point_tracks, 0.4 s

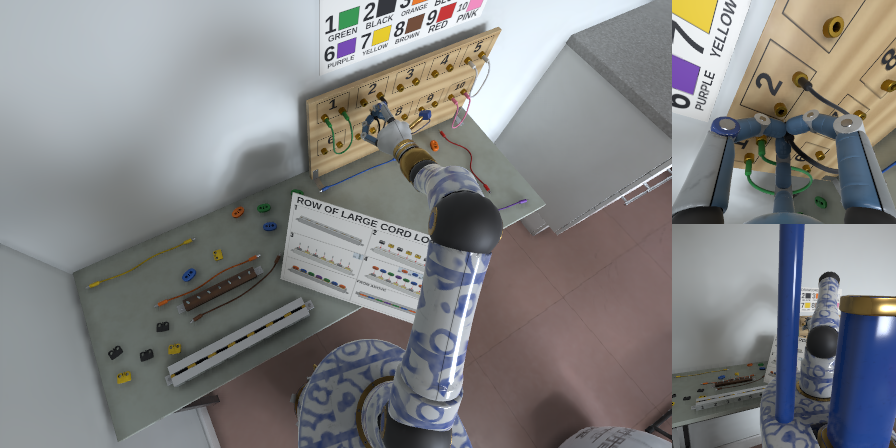R 99 -292 930, -42 -74 52, 7 55 83, 5, tips 0 -6 132, 11 5 132, -12 6 132. Base. Camera 1016, 4 -41 -91
0: (396.0, 140.1, 0.867)
1: (372.8, 107.9, 0.920)
2: (372.6, 115.8, 0.941)
3: (0.000, -0.006, 0.132)
4: (0.011, 0.005, 0.132)
5: (-0.012, 0.006, 0.132)
base: (0.000, 0.000, 0.000)

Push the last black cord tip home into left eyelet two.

0: (393.9, 137.9, 0.872)
1: (371.3, 106.1, 0.925)
2: (370.9, 112.3, 0.942)
3: (0.000, 0.005, 0.123)
4: (-0.008, -0.004, 0.115)
5: (0.005, -0.005, 0.118)
